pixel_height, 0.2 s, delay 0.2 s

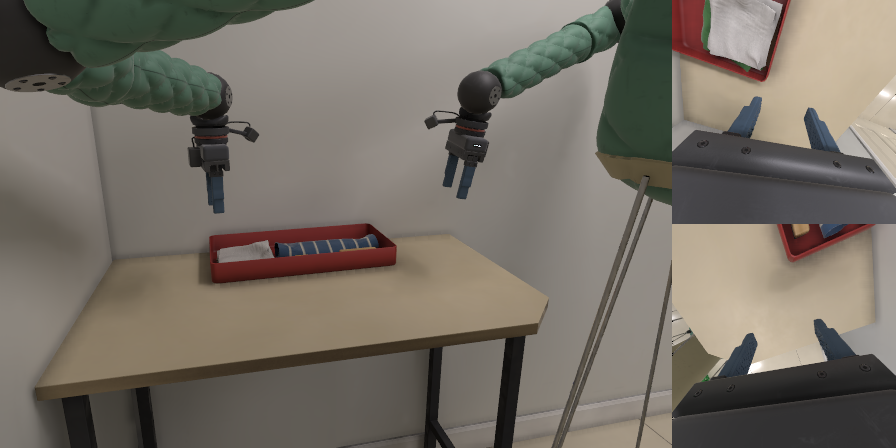R 266 215 1036, -16 98 7, -12 -9 99, 80. L -243 223 924, -1 100 0, 38 1 -92, 61. Base. Camera 417, 0 28 96, 100 0 0

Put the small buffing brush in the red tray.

done
